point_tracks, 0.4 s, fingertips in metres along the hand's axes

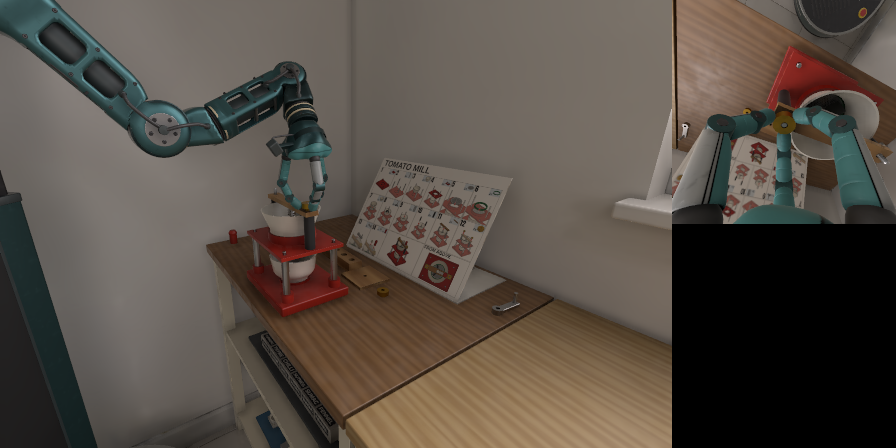R -57 -45 717, 2 95 32, -46 -28 84, 25, tips 0 -21 151, 18 11 152, -17 10 152. Base. Camera 420, -1 -95 -32
0: (304.7, 141.5, 0.678)
1: (311.9, 203.6, 0.698)
2: (303.3, 198.7, 0.736)
3 thumb: (0.000, -0.021, 0.151)
4 index: (0.018, 0.011, 0.152)
5 middle: (-0.017, 0.010, 0.152)
base: (0.000, 0.000, 0.000)

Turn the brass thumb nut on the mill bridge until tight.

0: (304.9, 142.0, 0.678)
1: (319.9, 202.7, 0.708)
2: (294.6, 200.5, 0.726)
3 thumb: (0.000, -0.026, 0.153)
4 index: (0.021, 0.012, 0.152)
5 middle: (-0.021, 0.012, 0.152)
